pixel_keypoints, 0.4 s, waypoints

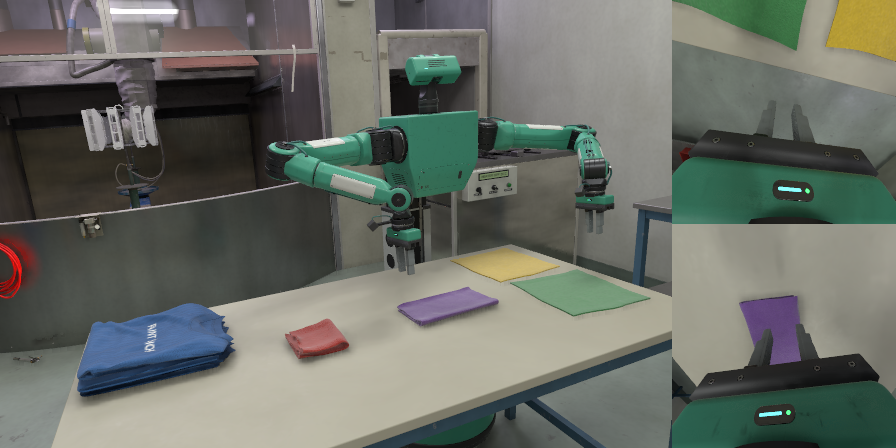R 205 130 1308, 11 98 17, -43 -10 90, 35. L 890 20 1547, 11 98 17, -39 -11 91, 24. Base. Camera 1383, -7 -97 -23

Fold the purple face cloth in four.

R565517483580578491561575485 L755456500750506500762508500 B500500500
